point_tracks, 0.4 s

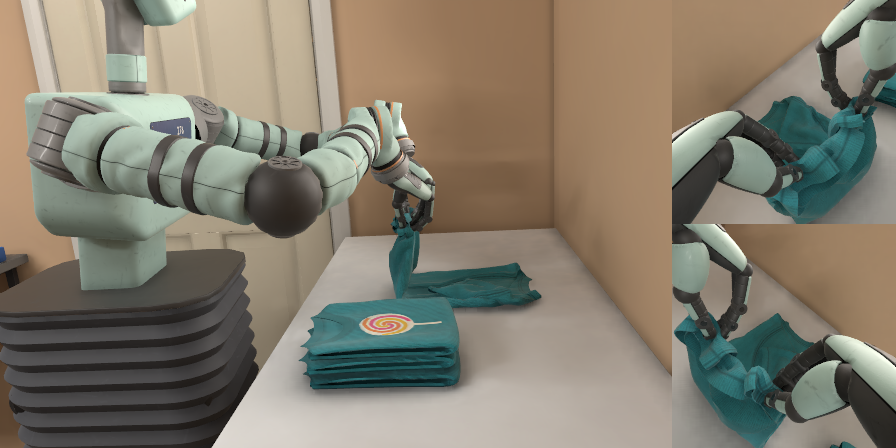R 128 1 987, -12 84 54, 99 9 8, 1, tips 14 33 104, 17 46 105, 5 47 105. L 145 -22 1078, -23 97 -1, -91 -21 36, 0, tips 14 -35 104, 18 -47 105, 3 -47 104. Base. Camera 391, -9 -97 -23
0: (419.9, 164.1, 0.923)
1: (400.5, 223.1, 0.987)
2: (412.0, 224.2, 0.988)
3: (0.014, 0.033, 0.104)
4: (0.017, 0.046, 0.105)
5: (0.005, 0.047, 0.105)
10: (422.8, 152.2, 1.079)
11: (404.2, 210.6, 1.081)
12: (413.9, 212.7, 1.074)
13: (0.014, -0.035, 0.104)
14: (0.018, -0.047, 0.105)
15: (0.003, -0.047, 0.104)
base: (0.000, 0.000, 0.000)

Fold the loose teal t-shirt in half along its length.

0: (445.4, 173.5, 0.920)
1: (420.6, 230.6, 0.985)
2: (431.4, 232.3, 0.987)
3: (0.017, 0.062, 0.088)
4: (0.017, 0.028, 0.095)
5: (0.004, 0.038, 0.100)
10: (444.5, 160.1, 1.077)
11: (422.4, 217.5, 1.079)
12: (432.2, 220.1, 1.072)
13: (0.017, -0.062, 0.088)
14: (0.016, -0.027, 0.095)
15: (0.004, -0.038, 0.099)
